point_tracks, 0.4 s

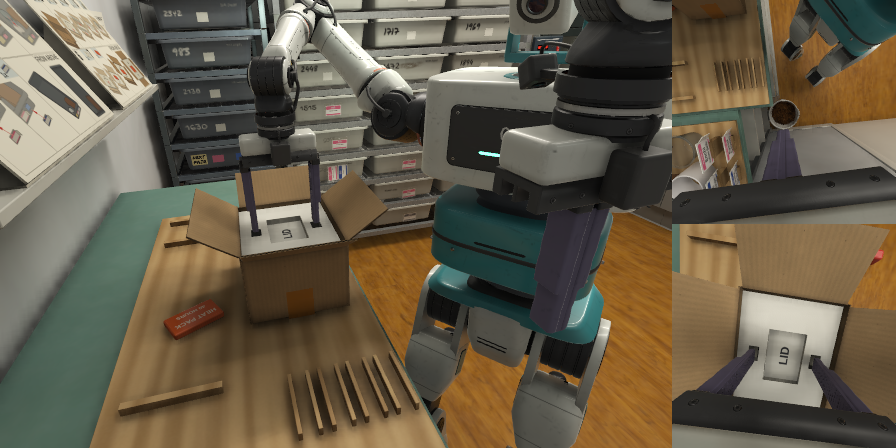R -97 -8 748, 3 89 45, 97 -14 21, 105. L 191 80 347, 3 89 45, 96 -16 25, 0. Base. Camera 488, -3 -89 -45
0: (278.4, 158.3, 0.693)
1: (251.6, 223.3, 0.734)
2: (316.4, 214.1, 0.761)
10: (583.6, 186.8, 0.293)
11: (558.0, 309.7, 0.350)
12: (539.7, 314.5, 0.345)
base: (0.000, 0.000, 0.000)

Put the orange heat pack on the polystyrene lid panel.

0: (259.8, 119.3, 0.650)
1: (240.1, 190.8, 0.688)
2: (293.4, 181.8, 0.721)
10: (583.9, 186.7, 0.293)
11: (558.2, 309.6, 0.350)
12: (539.9, 314.5, 0.345)
